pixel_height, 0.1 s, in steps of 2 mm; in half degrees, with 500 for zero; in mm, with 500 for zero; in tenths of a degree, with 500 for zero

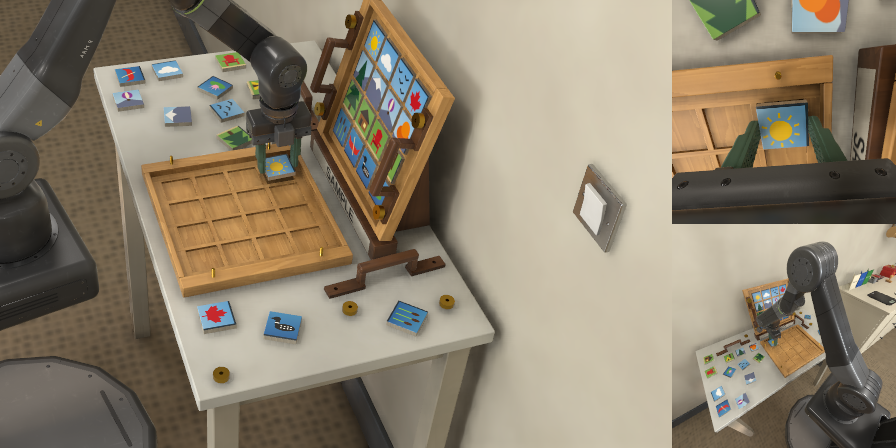R -17 1162 1444, 2 100 5, 94 -4 34, 53. Base. Camera 2019, 5 67 74, 100 -8 0

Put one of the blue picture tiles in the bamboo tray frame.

R277165425500500500490 B500500500
